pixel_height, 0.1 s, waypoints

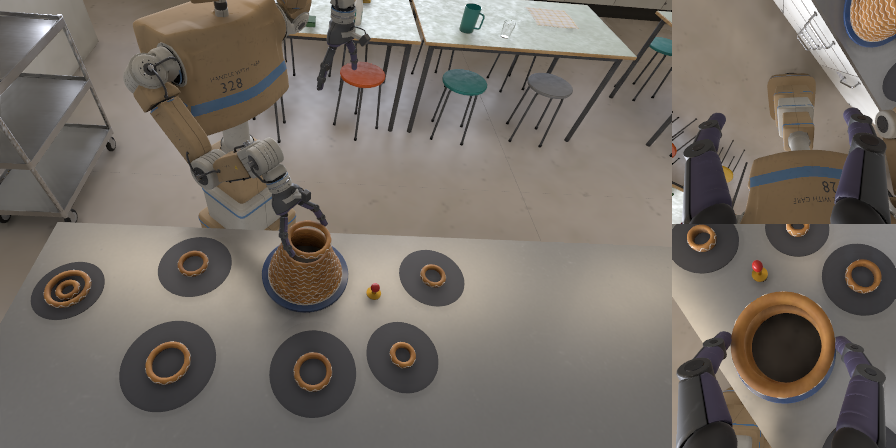R -12 819 628, 45 82 -35, -62 0 -79, 113, tips 0 -66 147, 0 64 148. L 50 581 1008, 1 100 -1, -64 0 -77, 126, tips 0 75 146, 0 -74 147. Base. Camera 994, 6 77 63, 100 -8 0

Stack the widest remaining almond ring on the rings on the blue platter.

R306236172500500500486t500513502i500480502 L337073414501500501500 B499500500
